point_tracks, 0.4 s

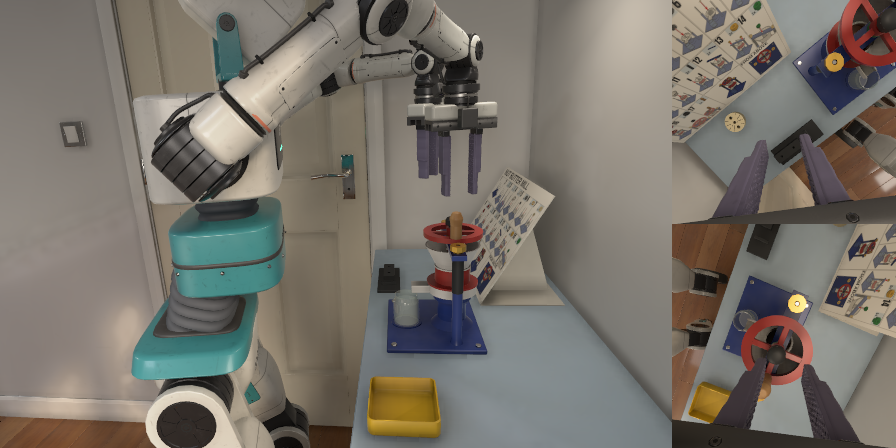R 249 -71 894, 6 96 27, 99 -9 10, 45. L 231 -130 1104, 6 96 27, -61 25 -75, 40. Base. Camera 495, -6 -96 -27
0: (459.3, 127.1, 0.861)
1: (442.8, 188.9, 0.890)
2: (473.6, 186.4, 0.897)
10: (427.3, 121.8, 1.072)
11: (421.8, 172.9, 1.082)
12: (432.8, 169.1, 1.127)
base: (0.000, 0.000, 0.000)

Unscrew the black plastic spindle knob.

0: (453.0, 150.6, 0.874)
1: (437.1, 210.9, 0.902)
2: (467.0, 208.0, 0.911)
10: (427.4, 121.9, 1.072)
11: (421.9, 173.0, 1.082)
12: (432.8, 169.1, 1.127)
